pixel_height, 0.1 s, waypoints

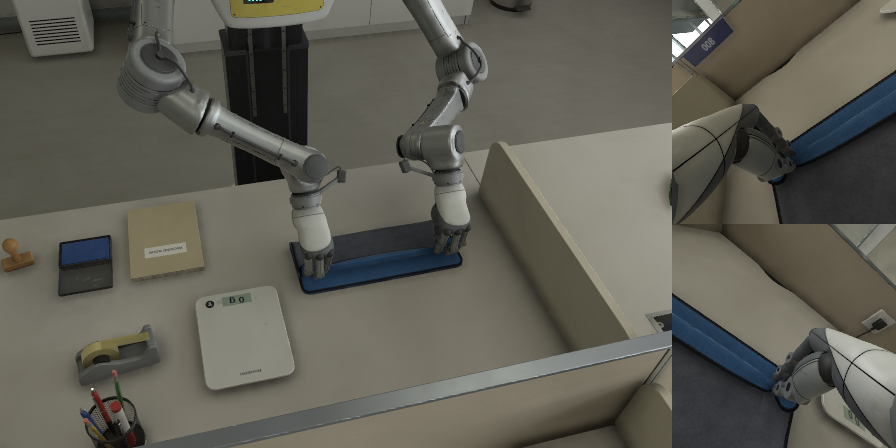R 3 1067 894, 0 100 1, 26 1 -97, 0, tips 17 40 135, 25 54 136, 6 55 135, -11 51 132. L 271 1066 965, 0 100 0, -26 -1 97, 0, tips 17 -40 135, 25 -55 136, 6 -56 136, -11 -51 132. Camera 1101, 3 72 69, 100 -4 0

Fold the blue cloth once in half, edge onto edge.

R319268033500500500504t500499498i500509501m500508500r500511500 L440246034500501500504t500500499i499493499m500493499r500491499
